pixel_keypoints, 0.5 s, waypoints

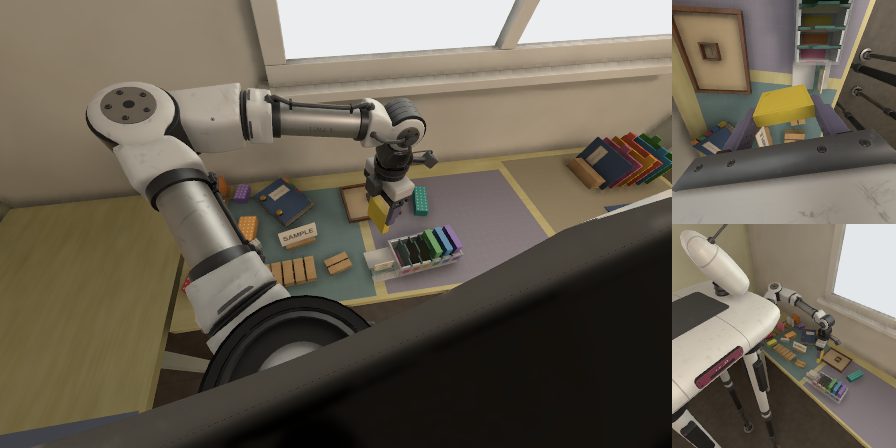R 108 -38 590, 0 56 83, 46 73 -50, 72. Base. Head -20 56. Camera 649, 0 -56 -83

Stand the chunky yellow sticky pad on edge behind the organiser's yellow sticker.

R612451492585481494601524494
